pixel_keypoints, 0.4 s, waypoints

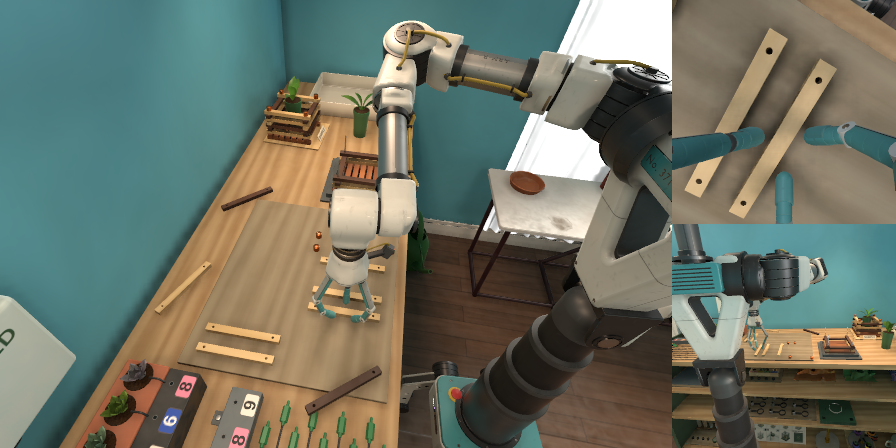R 18 188 784, -3 70 71, -17 70 -70, 38, tips 0 -25 200, 22 13 199, -22 13 199. Base. Camera 721, 3 -70 -71

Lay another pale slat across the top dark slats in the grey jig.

R510582508509611510505650504t500500500i500500500m500500500 B500500500
